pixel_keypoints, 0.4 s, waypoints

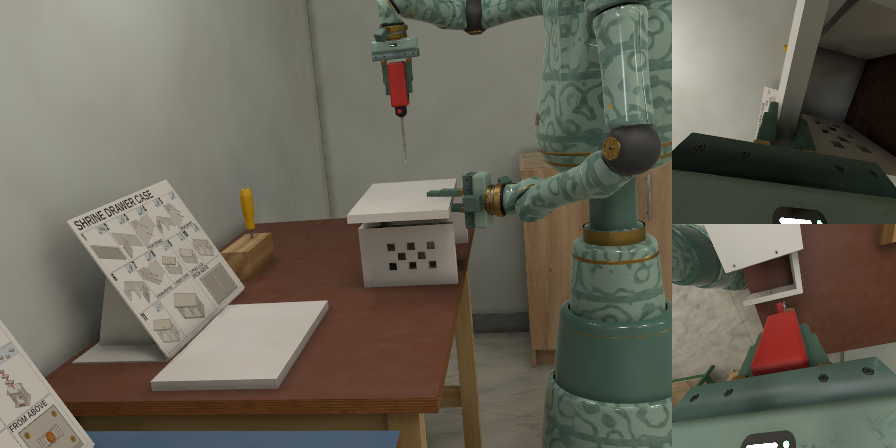R 155 -331 1967, 11 97 21, -97 6 23, 42. L 208 -50 1698, -89 -1 46, 10 97 21, 17. Base. Camera 1297, -11 -97 -21

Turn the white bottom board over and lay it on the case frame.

R557223500572296500551299499 L653454545601460543601446545 B500500500
